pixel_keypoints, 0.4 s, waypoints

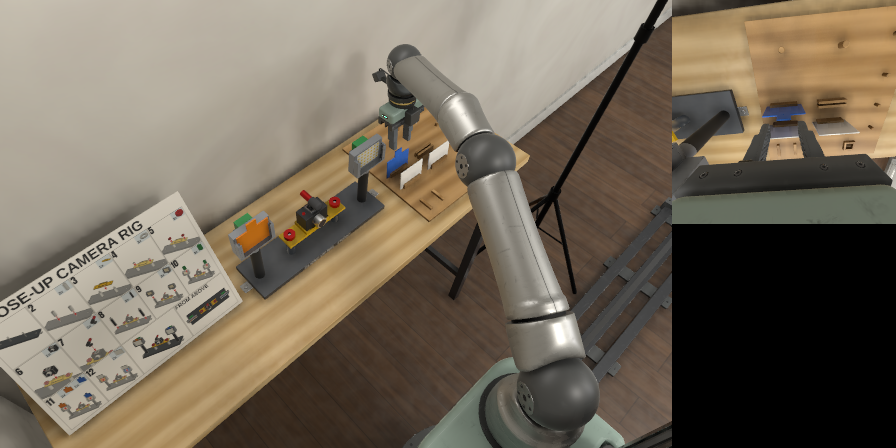R 161 -212 1301, 5 63 77, 75 -54 39, 39. Base. Camera 1060, 1 -58 -82

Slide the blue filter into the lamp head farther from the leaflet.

R563335526553398524568381524
